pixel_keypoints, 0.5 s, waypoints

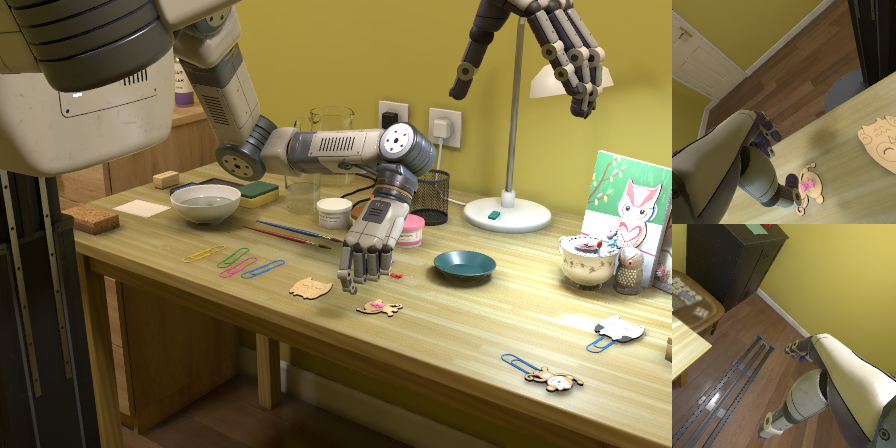R 167 -118 721, 0 94 35, 86 17 -47, 96, tips 15 -12 123, 21 106 124, 4 106 125, -13 107 122, -28 104 102. L 44 96 1230, 1 94 35, 54 -30 79, 32, tips 16 -15 112, 16 -79 112, 6 -44 75, -9 -40 66, -21 -39 60. Base. Camera 573, 0 -94 -35

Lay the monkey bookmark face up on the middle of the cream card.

R693117500 L569499464577603463559619468t500495495i501505495m500500499r499500500l500500499 B500500500
